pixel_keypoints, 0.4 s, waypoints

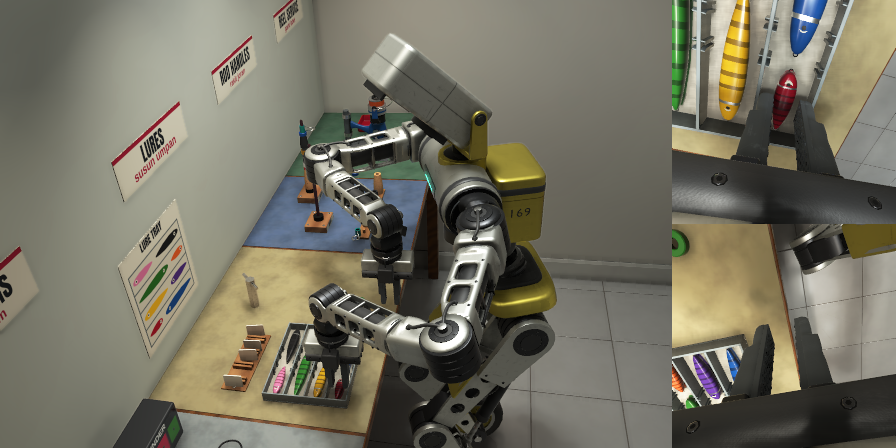R 124 168 1468, 10 83 54, 98 2 -22, 19. L 5 327 1343, 9 84 53, 98 3 -21, 19. Base. Camera 1033, -10 -84 -54

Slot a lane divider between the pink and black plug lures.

R551545501545608500561609500 L485647495499712497482713493 B499500500
